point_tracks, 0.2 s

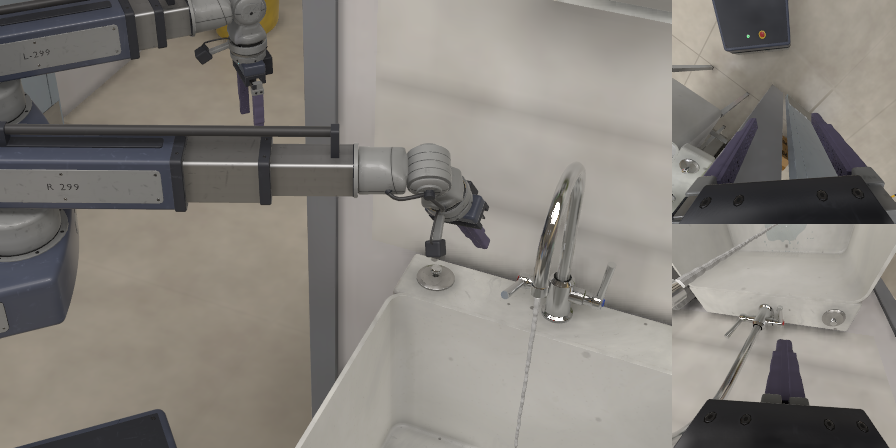R 226 26 1748, 41 42 81, -84 -18 51, 0. L -157 -194 2085, 0 78 63, -35 -59 73, 80. Camera 1631, 0 -78 -63
0: (455.1, 206.5, 1.650)
1: (485.7, 240.8, 1.742)
2: (474.1, 238.4, 1.753)
10: (247.6, 62.6, 2.010)
11: (243.0, 105.0, 2.122)
12: (259.0, 132.8, 2.049)

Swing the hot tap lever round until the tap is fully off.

0: (454.3, 221.0, 1.667)
1: (484.6, 254.2, 1.759)
2: (473.1, 251.8, 1.770)
10: (248.0, 75.9, 2.027)
11: (243.4, 117.2, 2.139)
12: (259.2, 145.2, 2.066)
